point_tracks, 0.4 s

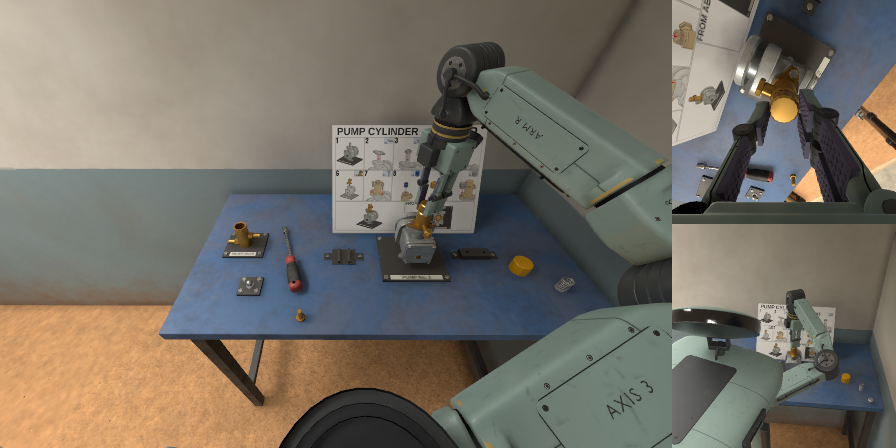R 199 -50 540, 0 73 69, 44 62 -65, 29. Base. Camera 533, 0 -73 -69
0: (443.2, 148.4, 0.458)
1: (419.2, 194.0, 0.556)
2: (434.5, 206.6, 0.524)
base: (0.000, 0.000, 0.000)

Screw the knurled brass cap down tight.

0: (442.5, 148.1, 0.458)
1: (423.6, 194.3, 0.555)
2: (428.7, 205.5, 0.526)
